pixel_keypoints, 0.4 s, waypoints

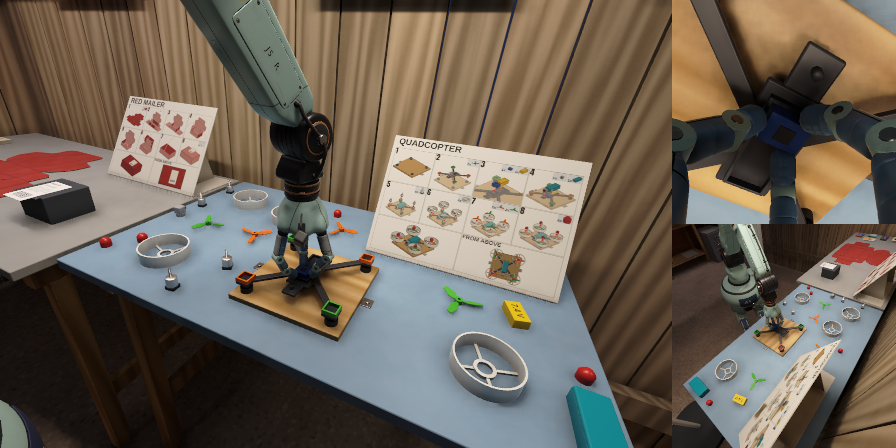R -63 84 599, -4 89 46, -90 -23 37, 26, tips 0 -21 146, 18 10 146, -19 10 147. Base. Camera 406, 7 -89 -45

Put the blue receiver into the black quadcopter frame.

R467461483481556479453543488t500494500i506504501m495504500
